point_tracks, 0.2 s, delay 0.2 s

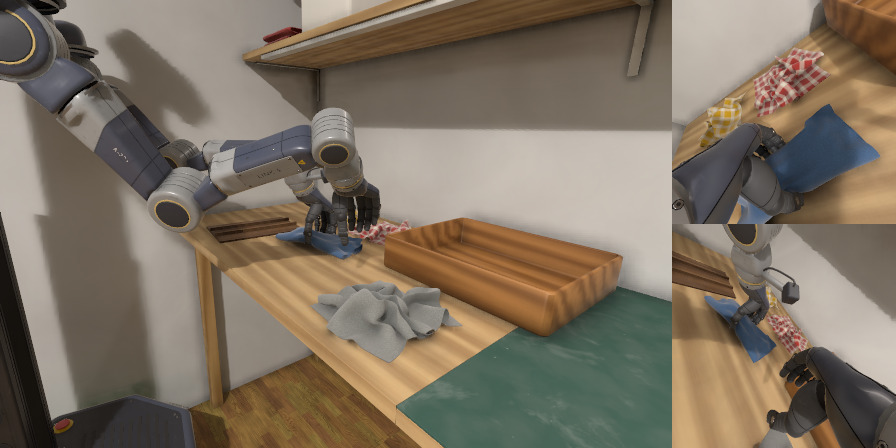R 28 15 726, 4 92 39, 33 -38 86, 50, tips 15 14 124, 21 79 125, 4 79 125, -12 79 121, -27 81 109. L -44 36 951, -9 98 17, -65 7 -75, 63, tips 16 -7 124, 21 -85 125, 4 -85 125, -13 -82 121, -28 -82 109. Base. Camera 1070, 1 -96 -27
0: (347.0, 172.9, 0.679)
1: (343.5, 237.9, 0.696)
2: (353.7, 224.0, 0.756)
3: (0.015, 0.014, 0.124)
4: (0.021, 0.079, 0.125)
5: (0.004, 0.079, 0.125)
6: (-0.012, 0.079, 0.121)
7: (-0.027, 0.081, 0.109)
10: (322.2, 191.6, 0.931)
11: (307.1, 238.3, 0.919)
12: (328.6, 235.3, 0.982)
13: (0.016, -0.007, 0.124)
14: (0.021, -0.085, 0.125)
15: (0.004, -0.085, 0.125)
16: (-0.013, -0.082, 0.121)
17: (-0.028, -0.082, 0.109)
base: (0.000, 0.000, 0.000)

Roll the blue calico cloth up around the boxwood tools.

0: (347.0, 172.9, 0.679)
1: (343.5, 237.9, 0.696)
2: (353.7, 223.9, 0.757)
6: (-0.012, 0.080, 0.121)
10: (325.7, 190.9, 0.940)
11: (309.9, 236.1, 0.926)
12: (328.3, 235.6, 0.981)
13: (0.015, -0.015, 0.124)
14: (0.021, -0.081, 0.125)
15: (0.004, -0.084, 0.125)
16: (-0.013, -0.080, 0.121)
17: (-0.028, -0.081, 0.109)
